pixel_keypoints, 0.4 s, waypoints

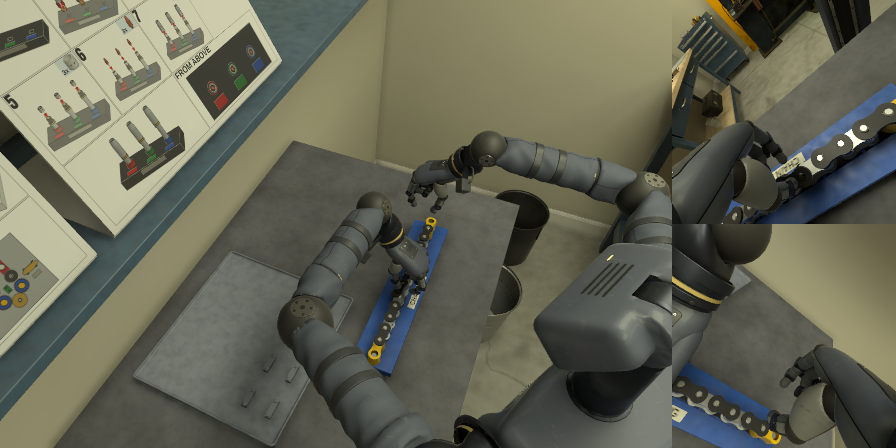R 205 -44 1255, -2 68 74, -91 -32 28, 19, tips 15 24 124, 15 70 125, 6 44 74, -10 40 66, -21 39 59. L 153 142 1218, -7 64 77, -91 -36 22, 8, tips 15 -34 124, 15 -70 123, 7 -45 64, -10 -42 57, -21 -41 52. Base. Camera 1056, 1 -68 -74

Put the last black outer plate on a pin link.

R594413500593473501580468499t500501500i500500500m500500500r500500500l500500500 L577547501564591500572596502t501497499i500501500m500500500r500499500l501500500 B500500500
